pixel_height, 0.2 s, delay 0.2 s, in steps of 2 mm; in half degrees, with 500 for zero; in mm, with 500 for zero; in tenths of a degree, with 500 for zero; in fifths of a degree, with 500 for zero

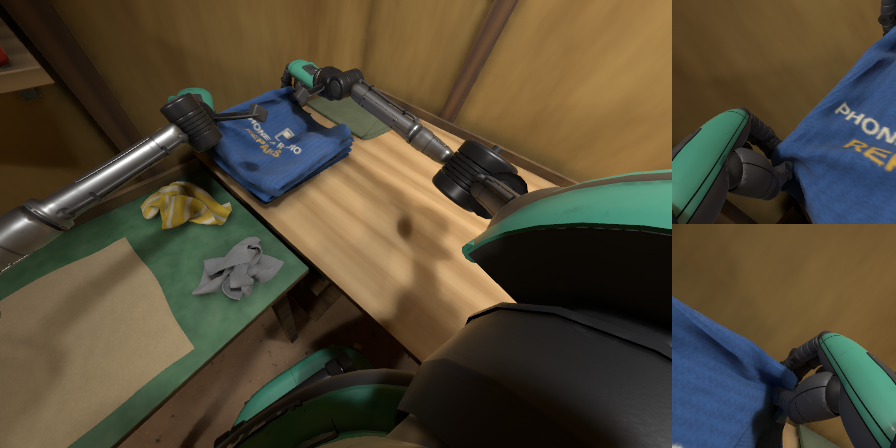R -104 313 677, -40 81 43, -56 -59 58, 3, tips 17 42 123, 23 61 126, 4 58 126, -12 49 120, -27 52 109. L -264 317 493, -22 86 45, 37 50 -78, 0, tips 15 -45 121, 16 -60 126, 4 -58 125, -13 -51 122, -28 -53 109. Base. Head -32 46. Camera 1247, 7 81 59, 100 -9 0

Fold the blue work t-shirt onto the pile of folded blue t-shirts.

R285099456501500502497t502529485i497478491m501488494r500498500l500500500 L209130455502499500500t504476487i503522491m501510495r500500500l500500500 B500500500
